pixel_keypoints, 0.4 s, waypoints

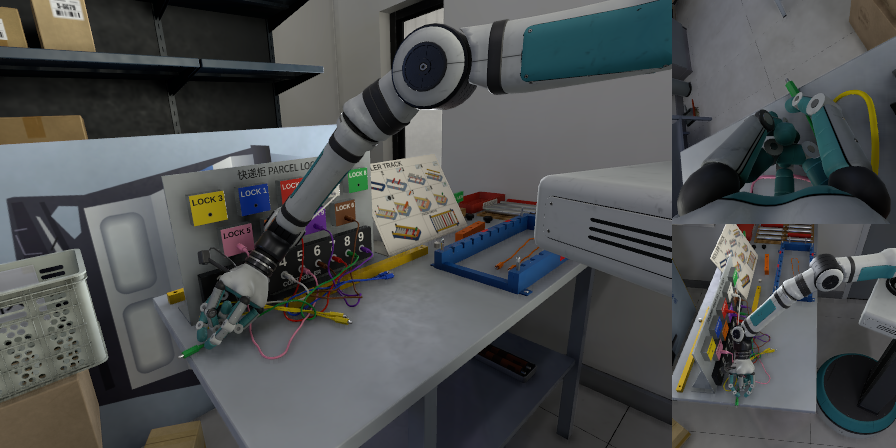R -232 212 641, -50 81 -30, 53 56 63, 24, tips 0 17 121, 15 -5 146, -15 -20 75, 12 -15 97, -15 -5 146. Base. Camera 386, -7 -96 -27

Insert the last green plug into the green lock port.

R399564464359653467383662481t500511481i500500500m502503516r500498496l499501500 B500500500
